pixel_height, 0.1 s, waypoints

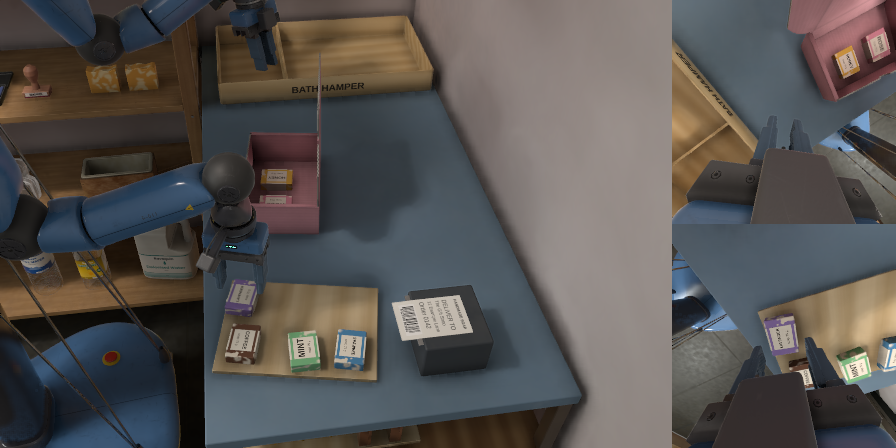R -144 833 727, 0 100 0, 99 0 -16, 58. L -138 728 1260, 20 97 -16, -61 -1 -79, 22. Base. Camera 902, 1 69 72, 100 -2 0

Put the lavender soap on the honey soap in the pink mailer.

R241294033500501500500 L265061173 B500501500
